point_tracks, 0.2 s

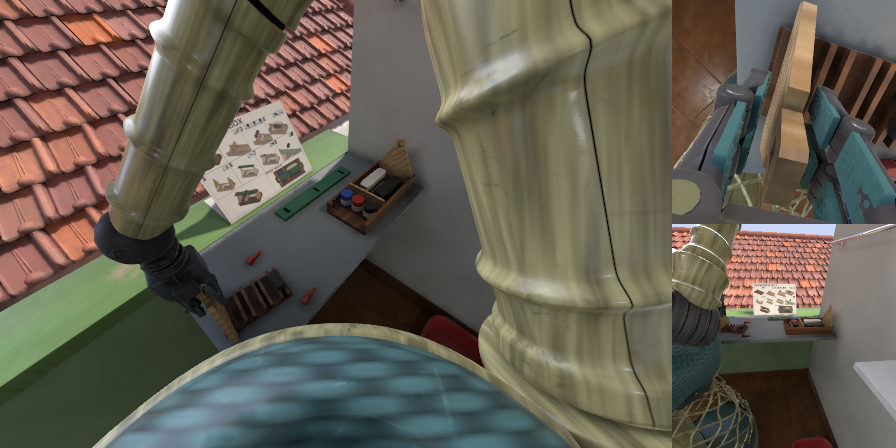R -286 165 496, -1 65 76, 79 -46 40, 32. Base. Camera 609, 0 -66 -75
0: (177.5, 270.6, 0.405)
1: (193.7, 304.4, 0.486)
2: (217.7, 290.6, 0.506)
base: (0.000, 0.000, 0.000)

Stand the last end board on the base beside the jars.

0: (177.7, 270.4, 0.406)
1: (199.9, 300.8, 0.491)
2: (212.3, 293.7, 0.502)
